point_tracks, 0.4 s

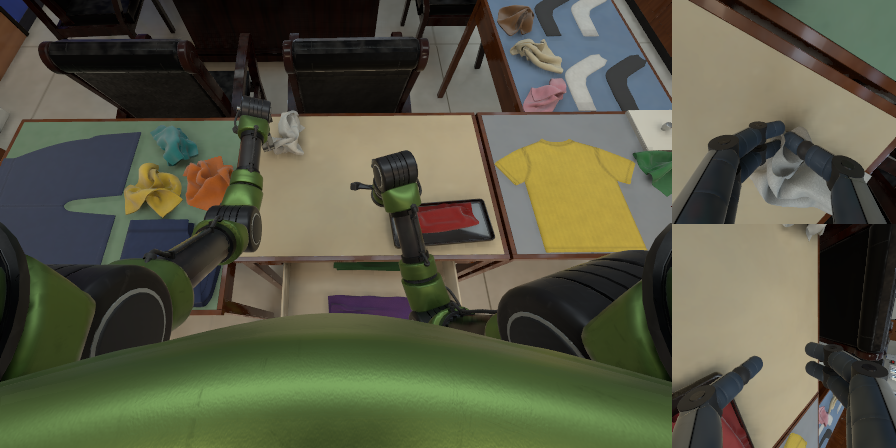R 121 -138 795, 0 -42 91, -1 -91 -42, 46, tips 0 -32 146, 12 31 147, -12 31 147. L -244 -284 965, 0 35 94, -38 -87 32, 0, tips 0 7 143, 12 -8 145, -12 -7 145. Base. Head 0 69. Camera 1638, 0 -36 -93
0: (383.2, 188.3, 0.686)
1: (375.8, 186.7, 0.809)
2: (377.1, 164.7, 0.782)
3: (0.000, -0.032, 0.146)
4: (0.012, 0.031, 0.147)
5: (-0.012, 0.031, 0.147)
10: (257.4, 119.2, 0.853)
11: (265.6, 140.9, 0.969)
12: (267.3, 145.3, 0.962)
13: (0.000, 0.007, 0.143)
14: (0.012, -0.008, 0.145)
15: (-0.012, -0.007, 0.145)
base: (0.000, 0.000, 0.000)
head: (0.000, 1.198)

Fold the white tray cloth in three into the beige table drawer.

0: (383.2, 188.3, 0.687)
1: (375.8, 186.7, 0.809)
2: (377.1, 164.7, 0.782)
5: (-0.012, 0.030, 0.147)
10: (255.5, 114.6, 0.821)
11: (264.1, 137.1, 0.938)
12: (266.1, 141.6, 0.932)
13: (0.000, 0.000, 0.140)
14: (0.012, -0.002, 0.143)
15: (-0.012, -0.001, 0.143)
